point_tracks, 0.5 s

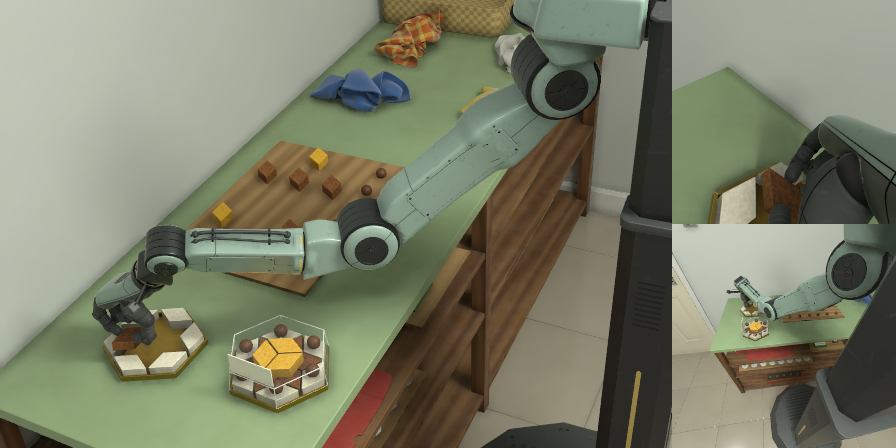R -385 213 1765, 8 81 58, -88 -22 43, 16, tips 22 32 129, 23 80 130, 8 54 78, -13 51 69. Base. Camera 1996, -8 -81 -58
0: (115.2, 287.4, 1.695)
1: (136.4, 339.4, 1.757)
2: (121.3, 334.1, 1.773)
3: (0.022, 0.032, 0.129)
4: (0.023, 0.080, 0.130)
5: (0.008, 0.054, 0.078)
6: (-0.013, 0.051, 0.069)
base: (0.000, 0.000, 0.000)

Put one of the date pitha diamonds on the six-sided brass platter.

0: (117.5, 295.5, 1.708)
1: (135.3, 345.9, 1.773)
2: (126.4, 342.8, 1.782)
3: (0.022, 0.035, 0.127)
4: (0.023, 0.078, 0.129)
